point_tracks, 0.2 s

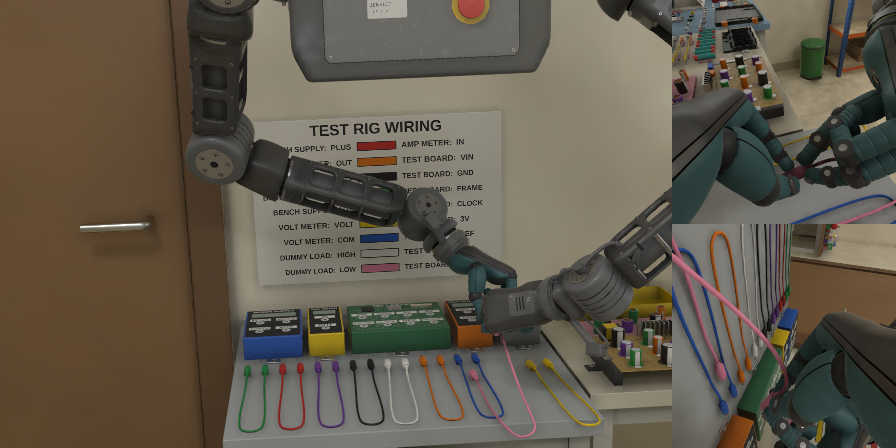R 256 163 1479, -1 29 96, -100 5 -2, 0, tips 15 38 124, 16 56 125, 6 44 72, -10 40 64. L 259 161 1507, 6 96 -29, -100 5 -4, 0, tips 14 -34 125, 16 -54 126, 6 -44 67, -10 -41 60. Base. Camera 610, -4 -97 -23
0: (512.7, 311.8, 1.364)
1: (504.5, 326.7, 1.479)
2: (491.9, 327.3, 1.479)
3: (0.015, 0.038, 0.124)
4: (0.016, 0.056, 0.125)
5: (0.006, 0.044, 0.072)
6: (-0.010, 0.040, 0.064)
10: (489.3, 251.3, 1.541)
11: (490.9, 324.0, 1.506)
12: (503.3, 323.3, 1.507)
13: (0.014, -0.034, 0.125)
14: (0.016, -0.054, 0.126)
15: (0.006, -0.044, 0.067)
16: (-0.010, -0.041, 0.060)
base: (0.000, 0.000, 0.000)

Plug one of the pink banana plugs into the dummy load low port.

0: (512.7, 311.8, 1.364)
1: (504.5, 326.7, 1.479)
2: (491.8, 327.4, 1.479)
3: (0.016, 0.045, 0.122)
4: (0.017, 0.050, 0.123)
5: (0.006, 0.044, 0.069)
6: (-0.010, 0.040, 0.061)
10: (489.4, 251.3, 1.541)
11: (491.0, 323.9, 1.506)
12: (503.4, 323.3, 1.507)
13: (0.015, -0.039, 0.123)
14: (0.017, -0.050, 0.124)
